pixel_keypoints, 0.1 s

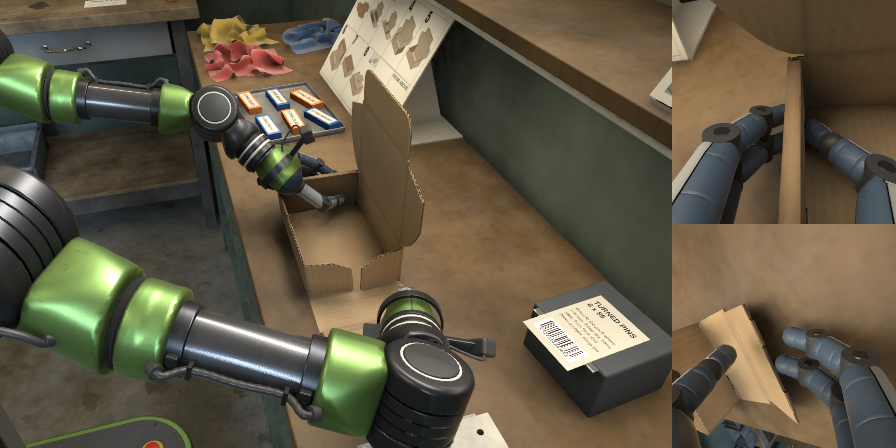R 78 156 672, 4 37 93, -7 93 -37, 35, tips 0 -48 146, 12 8 147, -12 -1 144. L -2 -60 960, 75 25 61, 25 75 -61, 4, tips 0 22 144, 12 0 147, -12 3 144. Base. Camera 554, 0 -80 -60

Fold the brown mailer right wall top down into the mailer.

R571671513565663512563737509t500500500i500500500m500500500 L438428507498461507495449503t500482493i500517491m500510494 B500500500
